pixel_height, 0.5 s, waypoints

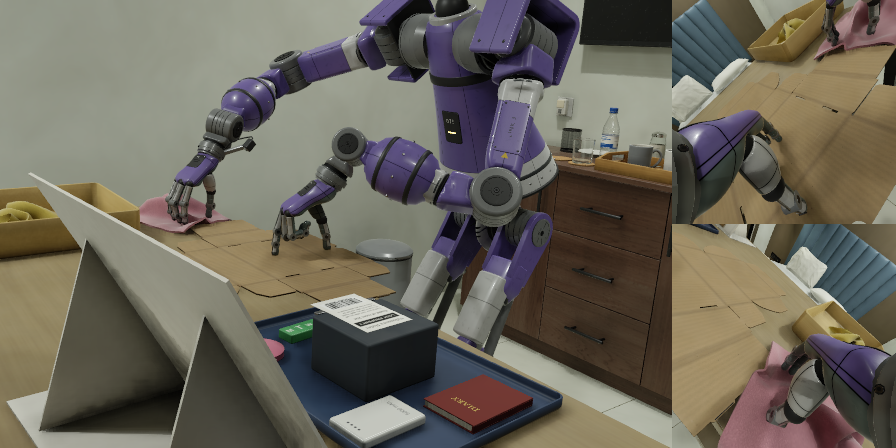R -300 394 1560, 0 100 0, -59 0 -81, 61, tips 15 10 125, 21 86 126, 4 86 125, -12 87 122. L -52 398 1353, 7 100 1, 96 -7 28, 62, tips 15 5 124, 15 -100 125, 6 -43 75, -10 -40 66. Base. Camera 417, 1 25 97, 100 -4 0

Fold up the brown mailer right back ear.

R196216018500500500483t500513499i500492500m500494500r500492500 L300247017500500500499t500500500i500501501m500500500r500501500 B500500500
